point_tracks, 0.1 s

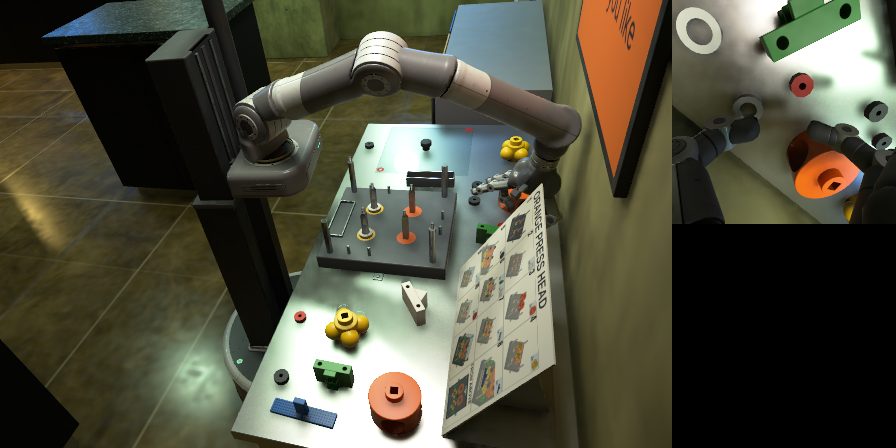R 467 -22 1224, 1 66 75, -64 -57 51, 47, tips 0 -36 158, 30 124 157, 0 34 160, -30 124 157. Base. Camera 863, -14 -76 -63
0: (534.5, 179.9, 1.134)
1: (531.3, 222.0, 1.207)
2: (509.1, 207.1, 1.241)
3: (0.000, -0.036, 0.158)
4: (0.030, 0.124, 0.157)
5: (0.000, 0.034, 0.160)
6: (-0.030, 0.124, 0.157)
base: (0.000, 0.000, 0.000)

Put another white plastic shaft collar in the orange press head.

0: (533.1, 184.8, 1.142)
1: (530.4, 226.7, 1.214)
2: (508.2, 211.7, 1.249)
4: (0.030, 0.124, 0.158)
6: (-0.030, 0.124, 0.158)
